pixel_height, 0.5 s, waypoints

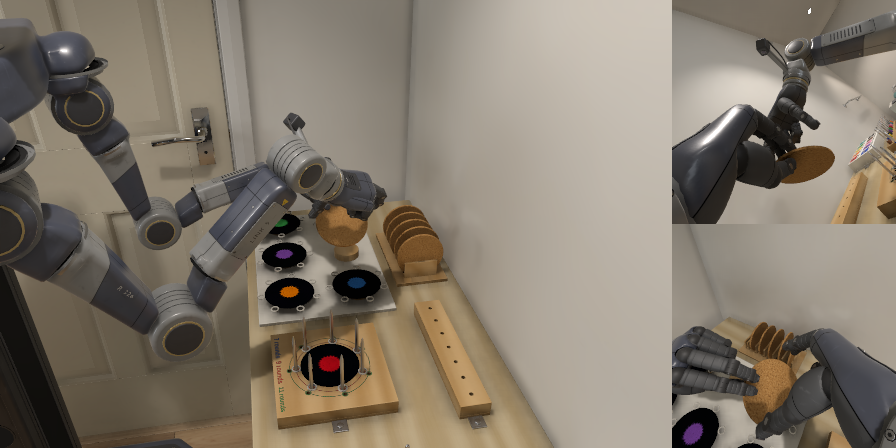R 2 493 905, -17 83 53, 94 -3 34, 96, tips 16 -12 123, 24 104 125, 6 106 125, -10 40 66, -21 39 60. L -27 507 943, 55 39 -74, -6 90 43, 1, tips 15 -37 124, 24 -53 126, 7 -53 125, -11 -42 56, -22 -41 51. Base. Camera 704, -1 50 86, 100 3 0

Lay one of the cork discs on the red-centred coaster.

R340215183504502497500t500500500i500502500m500500500l500500500 L328203197500500500499t502492498i499504498m500503499r500500500l500500500 B500500500
